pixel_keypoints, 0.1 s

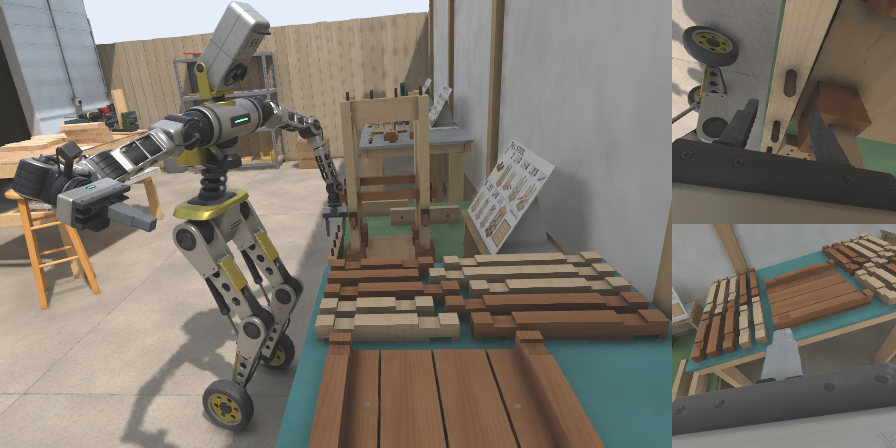R -309 -2 718, 93 35 -10, -23 34 -91, 0. L 0 44 1984, 3 100 0, 99 -3 -13, 59. Base. Camera 855, -8 -93 -35

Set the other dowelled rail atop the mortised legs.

R248459500 L498482500508522500491522500
